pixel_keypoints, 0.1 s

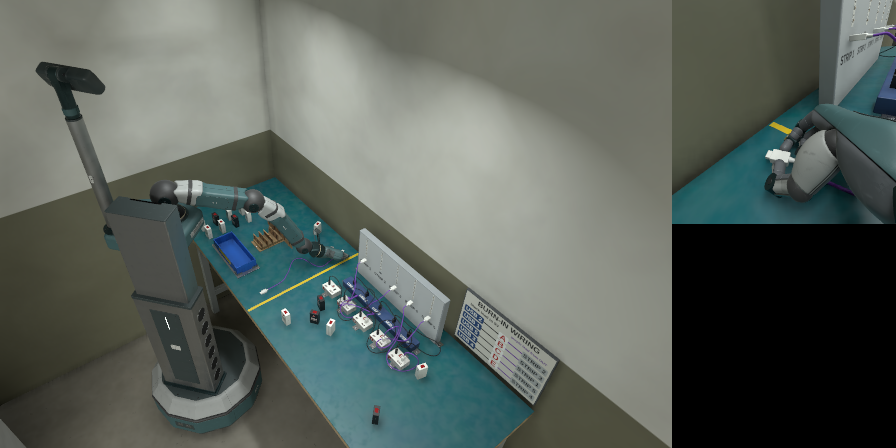R 34 147 2331, 39 10 92, 85 35 -40, 7, tips 18 27 107, 19 55 108, 6 44 66. Base. Camera 1617, 1 -76 -65

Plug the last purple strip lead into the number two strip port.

R496544500505543499507544501t499504498i501495498m500500499 B500500500
